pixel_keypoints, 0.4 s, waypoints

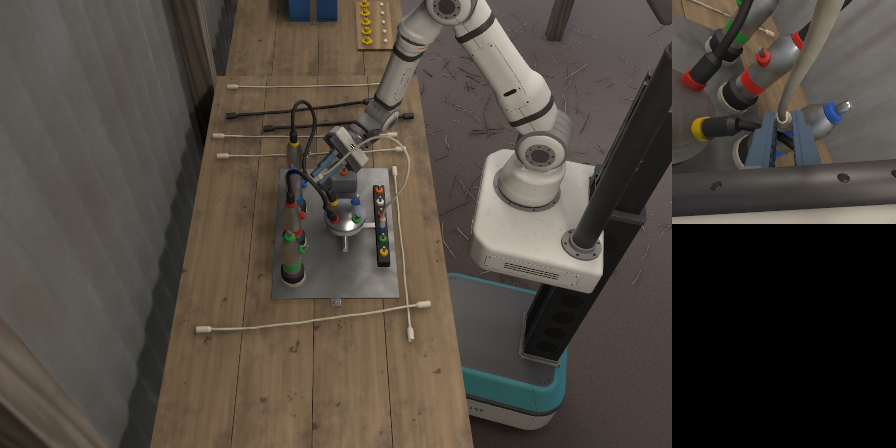R -42 -115 1475, -69 70 -17, -59 -68 -42, 14. Base. Camera 2057, 0 -63 -77

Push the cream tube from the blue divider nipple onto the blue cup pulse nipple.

R514380500482434499478425503 B500500500
